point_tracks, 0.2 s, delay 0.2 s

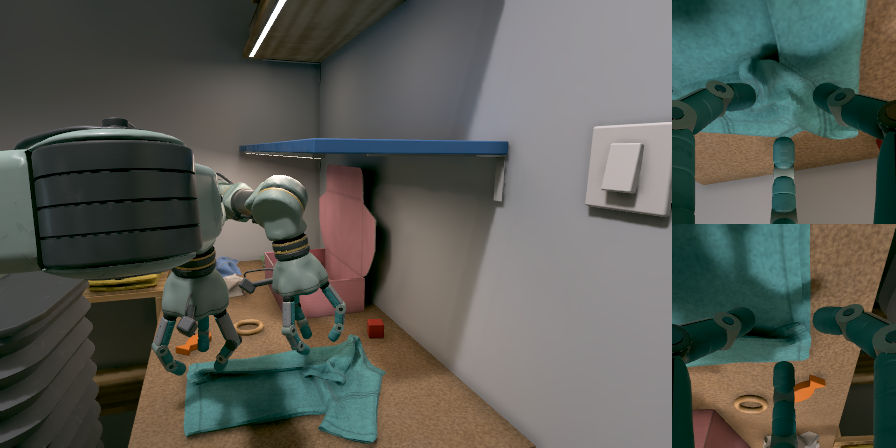R -205 202 638, -5 93 35, -94 -16 29, 48, tips 0 -32 147, 28 16 146, -27 16 147. L -37 195 724, 22 96 18, -48 -6 88, 47, tips 0 32 147, 27 -16 147, -27 -16 147. Base. Camera 385, 1 -99 -17
0: (194.6, 286.3, 0.595)
1: (219.2, 361.6, 0.628)
2: (181.4, 350.3, 0.647)
3: (0.000, -0.032, 0.147)
4: (0.028, 0.016, 0.146)
5: (-0.027, 0.016, 0.147)
10: (296.6, 270.8, 0.702)
11: (305.2, 330.5, 0.753)
12: (322.1, 341.8, 0.695)
13: (0.000, 0.032, 0.147)
14: (0.027, -0.016, 0.147)
15: (-0.027, -0.016, 0.147)
base: (0.000, 0.000, 0.000)

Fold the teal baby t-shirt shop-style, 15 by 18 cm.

0: (197.7, 282.7, 0.535)
1: (226.9, 370.0, 0.558)
2: (180.4, 357.7, 0.581)
3: (0.000, -0.035, 0.147)
4: (0.031, 0.018, 0.147)
5: (-0.030, 0.017, 0.147)
10: (273.0, 257.7, 0.721)
11: (289.5, 316.5, 0.772)
12: (300.8, 326.9, 0.702)
13: (0.000, 0.036, 0.147)
14: (0.031, -0.018, 0.147)
15: (-0.031, -0.018, 0.147)
